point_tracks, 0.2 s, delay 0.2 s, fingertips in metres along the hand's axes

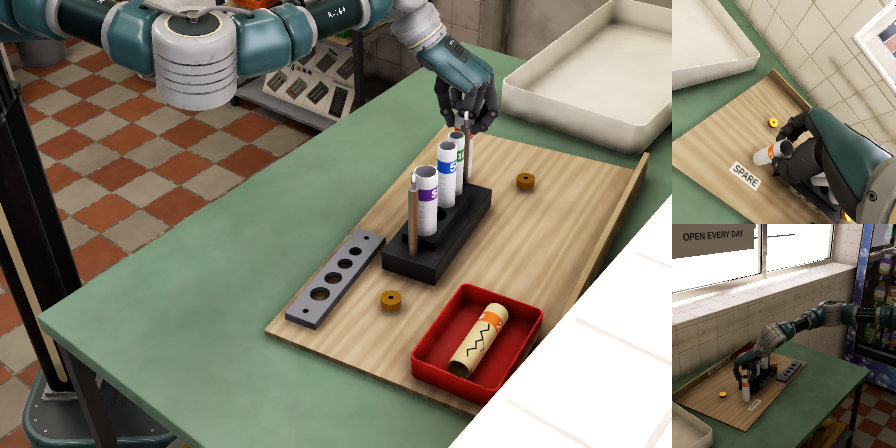R 192 -154 1214, 4 79 61, 93 19 -31, 21, tips 15 29 124, 24 65 125, 5 65 125, -9 41 59, -21 40 53. Base. Camera 748, -5 -79 -61
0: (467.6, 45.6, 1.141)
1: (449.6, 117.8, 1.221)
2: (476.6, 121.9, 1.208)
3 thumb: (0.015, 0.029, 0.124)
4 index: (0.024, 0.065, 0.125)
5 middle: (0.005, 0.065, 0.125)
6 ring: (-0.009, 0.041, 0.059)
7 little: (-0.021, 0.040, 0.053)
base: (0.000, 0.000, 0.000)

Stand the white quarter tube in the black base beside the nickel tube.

0: (469.2, 3.2, 1.098)
1: (455.4, 81.4, 1.176)
2: (473.2, 84.1, 1.167)
3 thumb: (0.015, 0.043, 0.120)
4 index: (0.023, 0.058, 0.123)
5 middle: (0.005, 0.058, 0.122)
6 ring: (-0.010, 0.041, 0.057)
7 little: (-0.021, 0.041, 0.051)
